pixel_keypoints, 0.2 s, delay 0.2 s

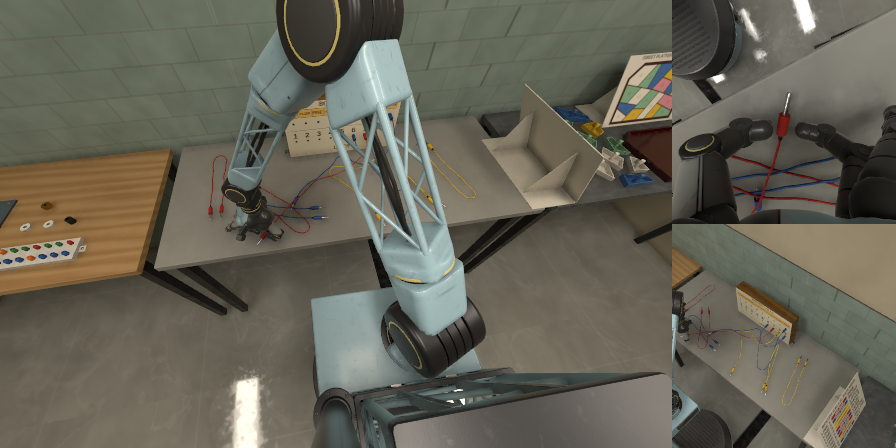R -264 39 882, -5 52 85, -94 -31 14, 26, tips 0 -26 158, 30 125 157, 0 24 160, -30 125 157. Base. Camera 781, 0 -53 -85

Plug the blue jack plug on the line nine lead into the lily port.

R421491510432518510424514508t500501500i500499501m500498500r500500500 B500500500
